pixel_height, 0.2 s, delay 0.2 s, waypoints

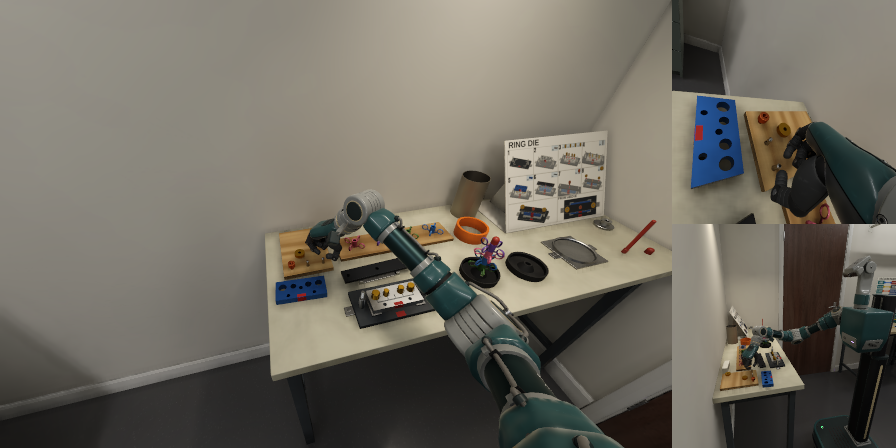R -35 513 505, 0 100 -1, -86 0 51, 9, tips 17 30 106, 18 64 108, 6 43 74, -10 40 66, -21 39 60. Base. Head -11 38. Camera 552, 0 62 79, 100 0 0

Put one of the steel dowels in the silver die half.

R323258025500500500498t500502500i500498500m500500501r499500500l500499500 B500499500 E501500
